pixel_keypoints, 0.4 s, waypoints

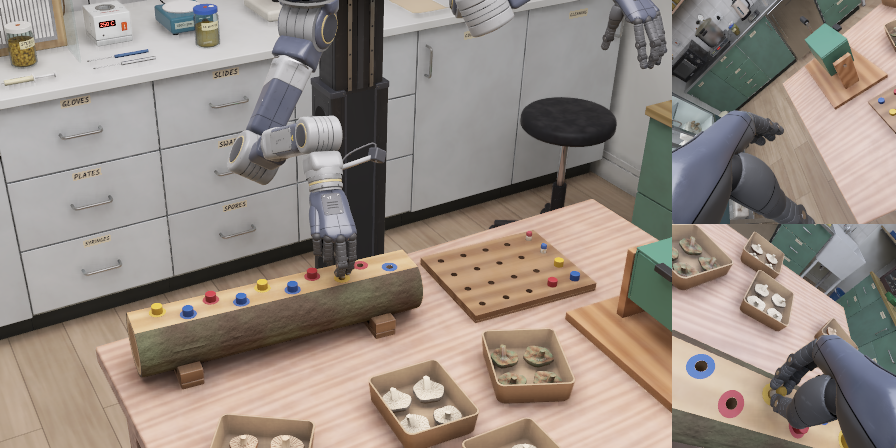R 10 75 1690, 0 86 50, 22 49 -84, 3, tips 15 37 124, 24 54 125, 6 57 125, -10 42 58, -22 40 53. L 585 -345 1919, 1 86 51, -47 -45 76, 96, tips 15 12 123, 21 -106 124, 4 -106 125, -13 -107 122, -28 -104 102. Base. Camera 1915, -1 -86 -51

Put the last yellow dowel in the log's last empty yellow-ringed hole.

R505477501503560500506568503t501507498i499497498m500497499r501500501l500500500 L795158500767232500807258500 B500501500
